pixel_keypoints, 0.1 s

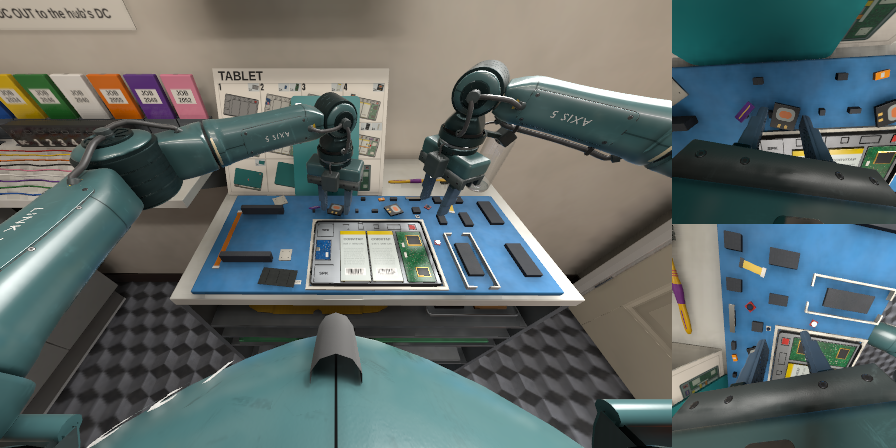R 206 -48 469, 1 69 72, 38 67 -64, 45. L -1 -42 537, 0 70 72, 96 20 -20, 45. Base. Head 0 46. Camera 389, 0 -70 -72

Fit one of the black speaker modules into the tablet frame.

R618385501 L498406499508475503490470496 B500500500
